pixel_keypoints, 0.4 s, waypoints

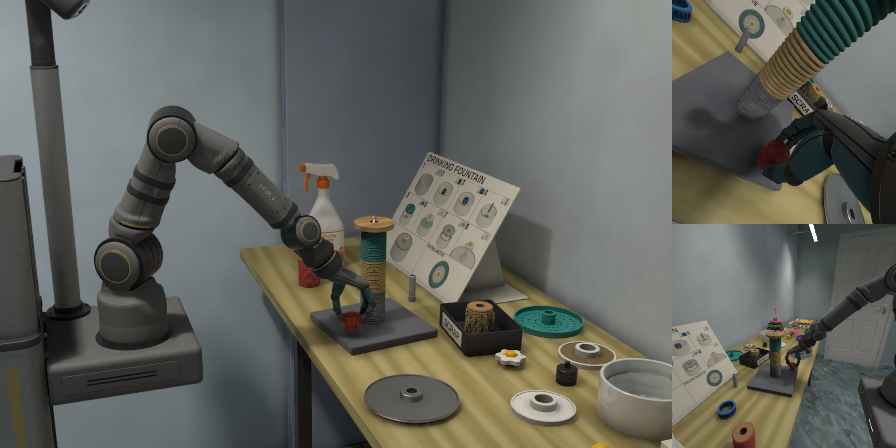R 33 187 1675, 0 96 28, 98 -6 19, 31, tips 13 16 104, 18 60 105, 3 60 105. Base. Camera 722, 0 -96 -28

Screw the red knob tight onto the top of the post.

R519431468511521466527517471t502520495i499486496m501494498 B500500500
